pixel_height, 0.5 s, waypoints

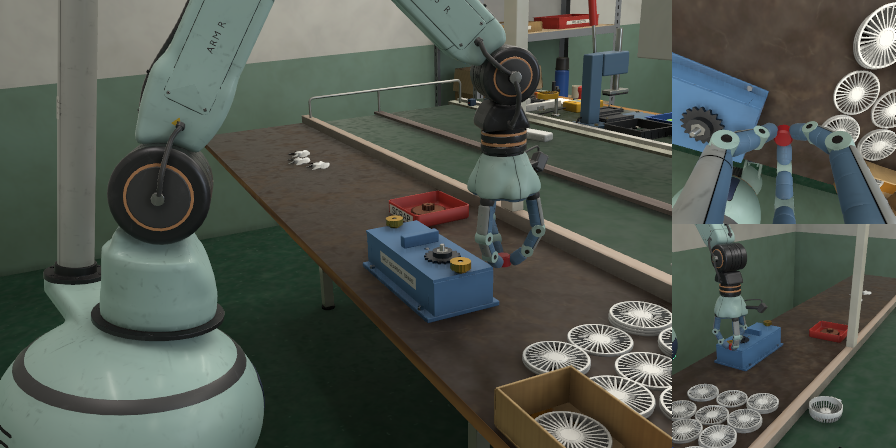R 212 364 865, 1 100 0, 23 -1 -97, 16, tips 0 -17 146, 14 8 146, -13 8 146. Camera 466, -2 33 94, 100 7 0

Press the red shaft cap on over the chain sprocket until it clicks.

R449228120500500501486t500517491i479488487m520488487
